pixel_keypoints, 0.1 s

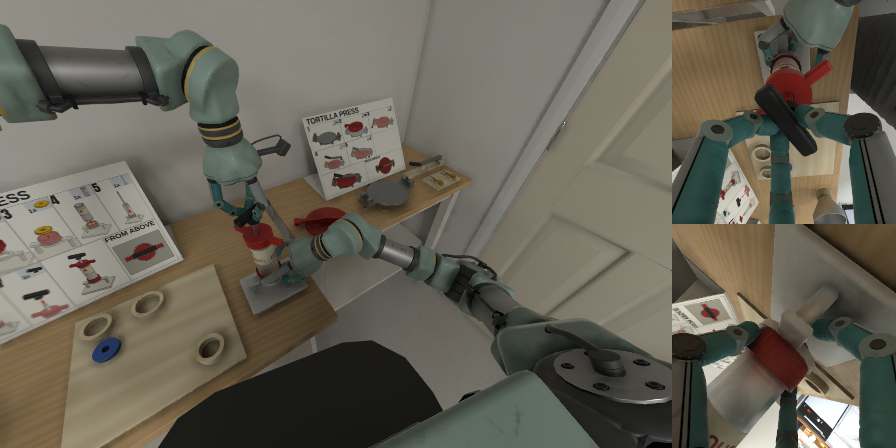R -157 120 627, -79 41 46, 25 89 -38, 61, tips 0 -33 146, 31 18 147, -37 28 148. L -173 -25 483, 1 72 69, 83 37 -40, 12, tips 0 19 145, 6 -10 142, -7 -9 142. Base. Camera 573, 0 -72 -69

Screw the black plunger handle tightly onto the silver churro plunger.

R473543500437550496441587505t500515495i499501500m517484496 L397405523417489518414480517t500480490i487513490m513512490 B500500500
